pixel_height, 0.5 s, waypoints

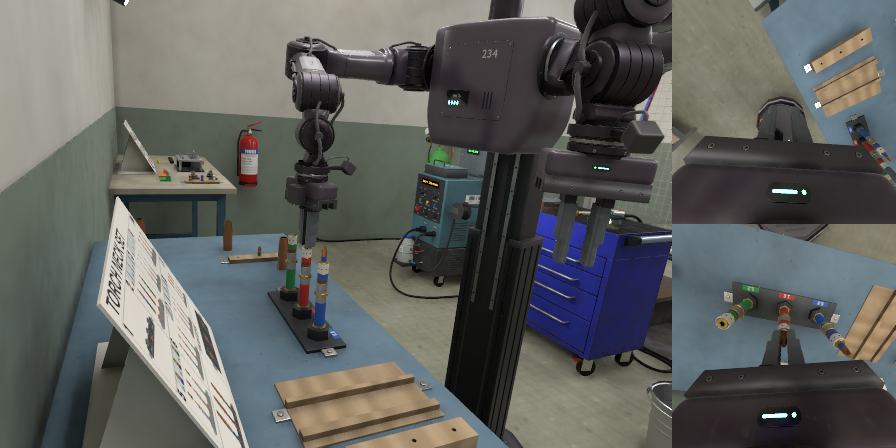R -37 260 857, 0 100 0, 64 0 -77, 9. L 300 148 511, 0 100 0, -98 0 22, 20. Base. Camera 434, 2 25 97, 100 -8 0

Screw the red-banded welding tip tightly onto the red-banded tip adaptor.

R307239174500511500515 L573253286500500500500 B500500500
